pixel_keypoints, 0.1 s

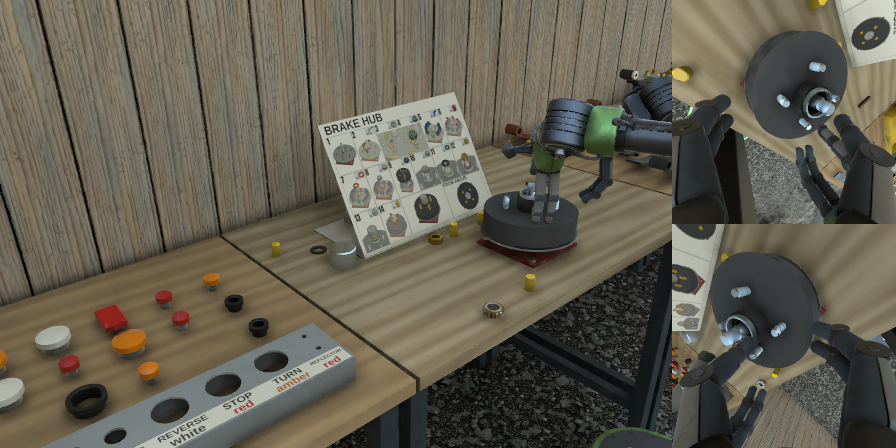R 485 -77 1240, -35 82 45, 93 37 4, 59, tips 0 -39 145, 12 38 146, -12 37 146. L 399 -63 1177, 8 66 75, 11 -75 65, 114, tips 0 66 146, 12 -65 147, -12 -65 147. Base. Camera 618, -5 -90 -43

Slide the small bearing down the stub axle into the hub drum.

R765338495715406498753429493t500500500i500500500m500500500 L708382490692424486702485492t500489499i500510499m500511499 B500500500
